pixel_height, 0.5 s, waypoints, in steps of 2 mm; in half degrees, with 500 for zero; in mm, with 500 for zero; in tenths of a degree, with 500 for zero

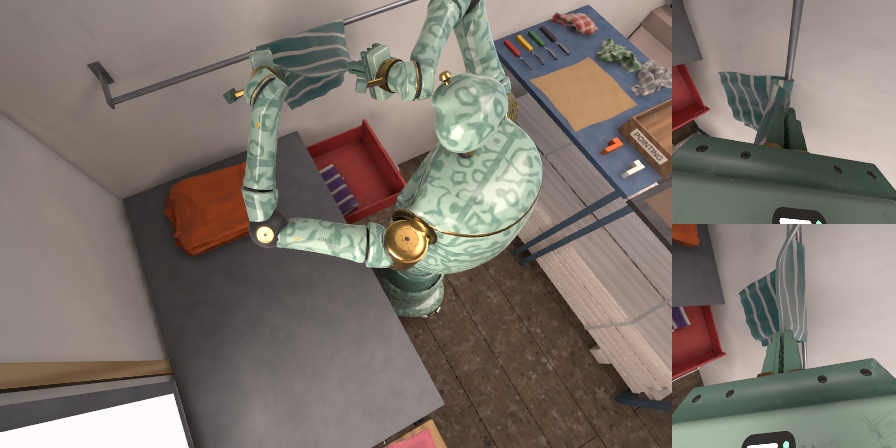R 49 638 675, -58 47 67, -31 -88 35, 3. L -172 636 676, -17 48 86, -9 -88 47, 3. Base. Camera 1996, 1 93 37, 100 -1 0

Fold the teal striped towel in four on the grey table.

R353067680500500500499 L264066681500500500499 B430506618
